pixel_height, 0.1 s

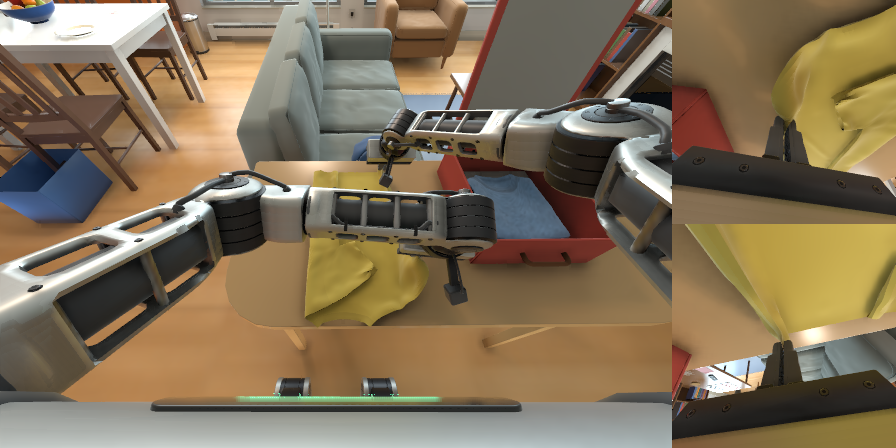R 132 465 536, 0 87 49, -100 0 0, 2. L 167 438 245, 4 94 34, -99 0 12, 4. Base. Head 0 54. Camera 514, 0 81 58, 100 0 0

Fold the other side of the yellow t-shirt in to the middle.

R377163056500500500499 L407248086500496500497 B500500500
